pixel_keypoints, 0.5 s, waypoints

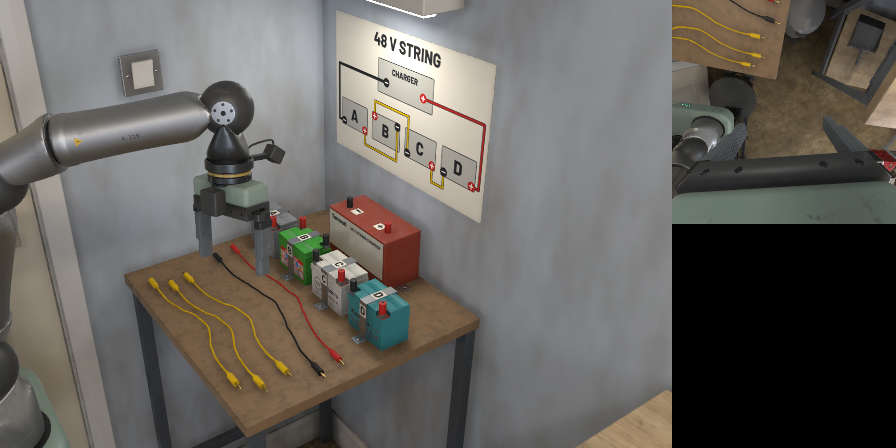R -153 50 1115, 0 95 32, 78 20 -59, 110. Camera 1722, -1 -87 -49

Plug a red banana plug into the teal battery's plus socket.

R423464587394573551462577584
